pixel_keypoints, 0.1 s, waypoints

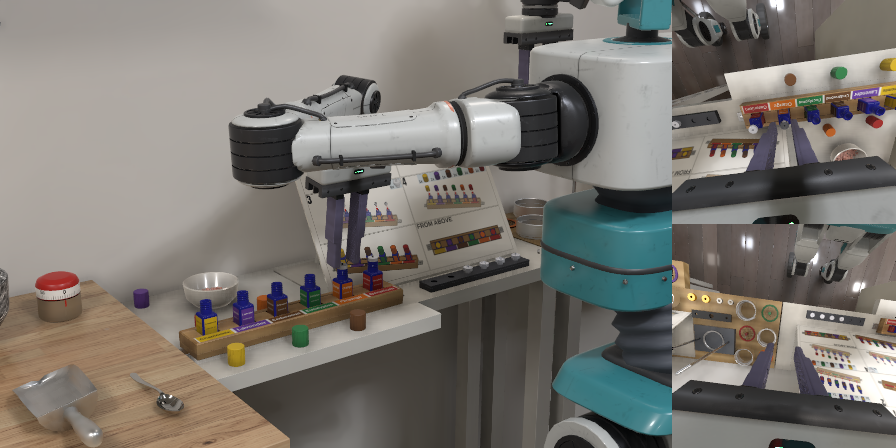R 368 -216 1703, 2 96 29, -84 17 -52, 38. L 12 51 1462, -6 92 40, -82 18 -54, 26. Base. Camera 554, -2 -96 -29

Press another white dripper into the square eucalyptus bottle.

R700226499708322499686327499 L521416502504525502528517502 B500500500
